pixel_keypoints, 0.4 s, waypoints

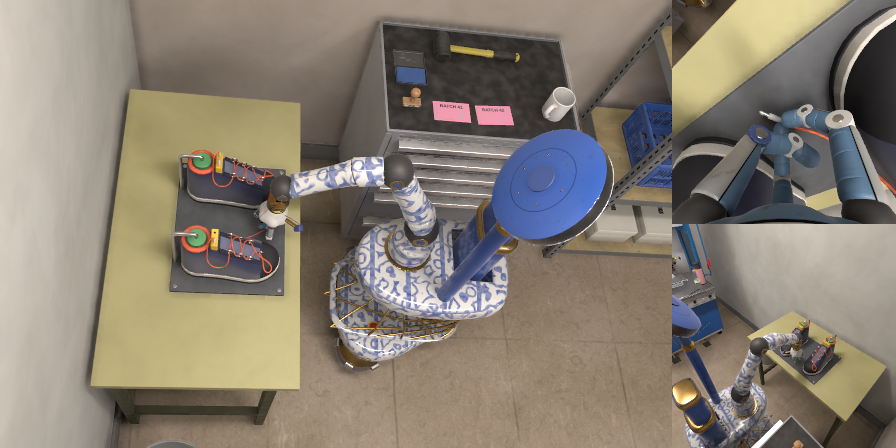R -214 16 2136, -26 47 85, -85 30 -42, 14, tips 0 28 102, 8 1 135, -8 1 135. Base. Camera 1962, 17 -43 -89

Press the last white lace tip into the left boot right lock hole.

R447442464429481448424482447t500500500i490499495m510498494 B500500500
